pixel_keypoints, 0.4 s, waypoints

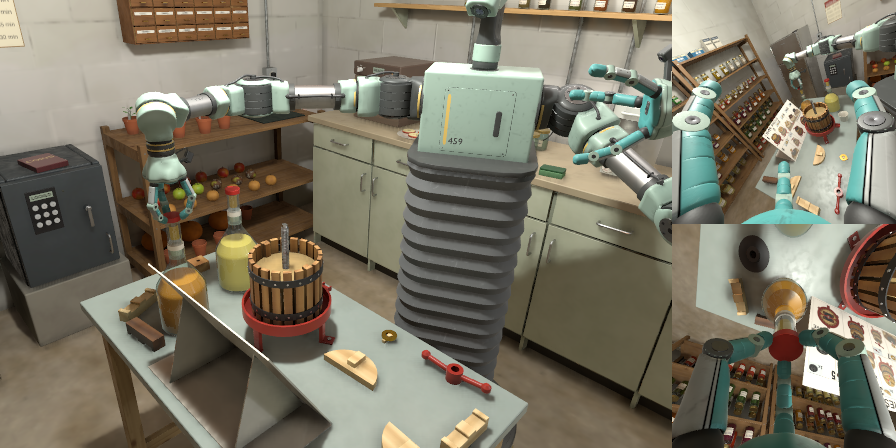R -392 -24 1152, -2 90 44, 62 35 -70, 34, tips 0 -23 146, 23 14 146, -21 13 145. L 409 -189 797, -96 -7 26, 26 -50 83, 142, tips 0 82 147, 71 -41 147, -71 -41 147. Base. Camera 806, 2 -90 -43

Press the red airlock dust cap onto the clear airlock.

R328416503332483499338491508t500523488i468481480m530484481 L829328500 B500500500
